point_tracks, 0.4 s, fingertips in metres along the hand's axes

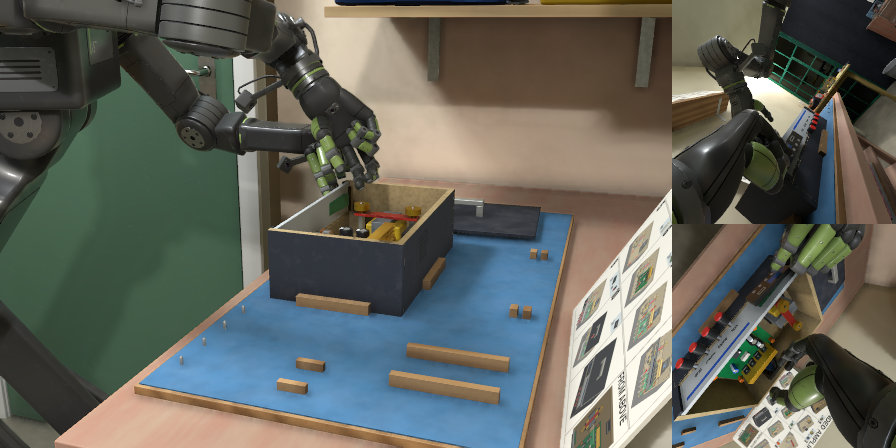R 22 -73 1033, 24 77 -60, 65 33 68, 34, tips 16 22 124, 23 71 126, 6 71 125, -10 40 66, -22 39 60. L -10 -45 1199, 19 80 -56, 31 50 81, 0, tips 21 -44 81, 17 -47 124, 6 -44 75, -10 -40 66, -22 -39 60. Base. Camera 390, -1 -96 -29
0: (330.6, 112.5, 1.105)
1: (338.1, 163.3, 1.015)
2: (362.7, 177.9, 1.052)
3 thumb: (0.016, 0.022, 0.124)
4 index: (0.023, 0.071, 0.126)
5 middle: (0.006, 0.071, 0.125)
6 ring: (-0.010, 0.040, 0.066)
7 little: (-0.022, 0.039, 0.060)
10: (316.1, 140.1, 1.267)
11: (330.9, 198.3, 1.208)
12: (326.9, 191.8, 1.191)
13 thumb: (0.021, -0.044, 0.081)
14 index: (0.017, -0.047, 0.124)
15 middle: (0.006, -0.044, 0.075)
16 ring: (-0.010, -0.040, 0.066)
17 little: (-0.022, -0.039, 0.060)
base: (0.000, 0.000, 0.000)

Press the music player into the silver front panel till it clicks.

0: (357.8, 102.4, 1.087)
1: (354.3, 167.0, 1.016)
2: (383.9, 176.1, 1.047)
3 thumb: (0.015, 0.022, 0.124)
5 middle: (0.006, 0.071, 0.126)
6 ring: (-0.010, 0.040, 0.065)
7 little: (-0.021, 0.039, 0.059)
10: (316.1, 140.4, 1.267)
11: (330.8, 198.5, 1.208)
12: (326.9, 192.0, 1.191)
13 thumb: (0.021, -0.044, 0.082)
14 index: (0.017, -0.047, 0.125)
